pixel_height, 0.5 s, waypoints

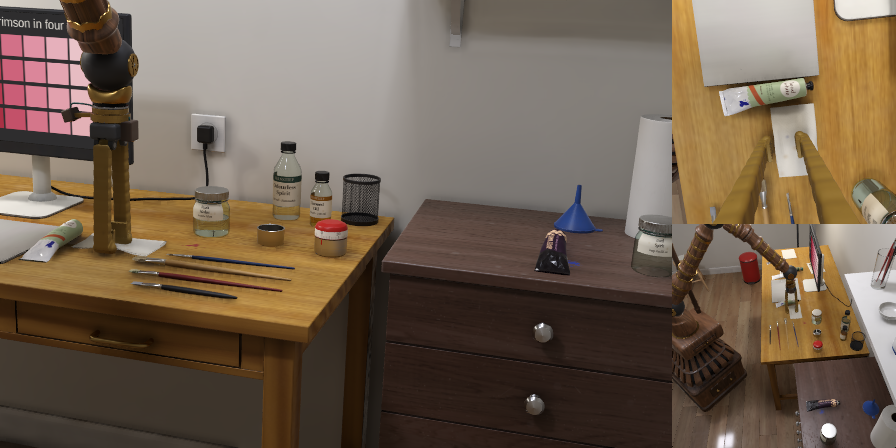R -392 467 1542, 0 100 0, 21 0 98, 45. Camera 490, 1 26 96, 100 -5 0

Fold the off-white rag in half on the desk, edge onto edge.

R111222051499500500499
